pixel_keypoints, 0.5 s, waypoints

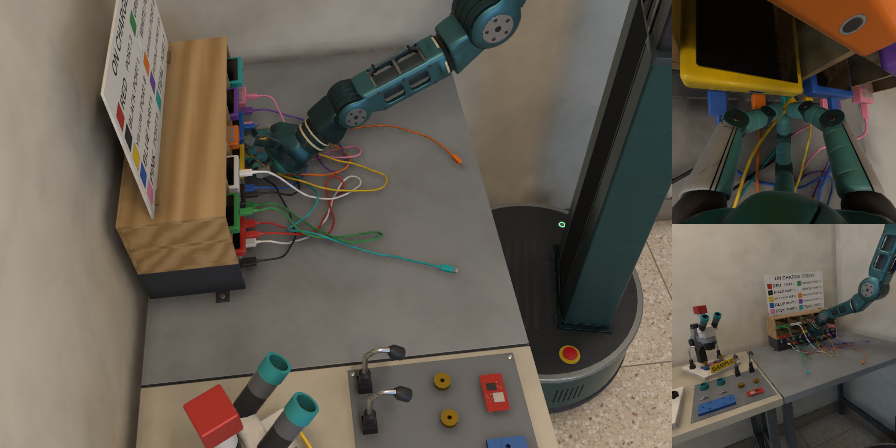R -150 -127 1400, -63 6 77, 38 -84 38, 4, tips 0 -10 153, 11 6 152, -7 4 152. Base. Camera 1058, -6 -62 -78

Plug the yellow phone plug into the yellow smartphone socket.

R459386498420406499424394497t500506497i500500500m507496496 B500500500
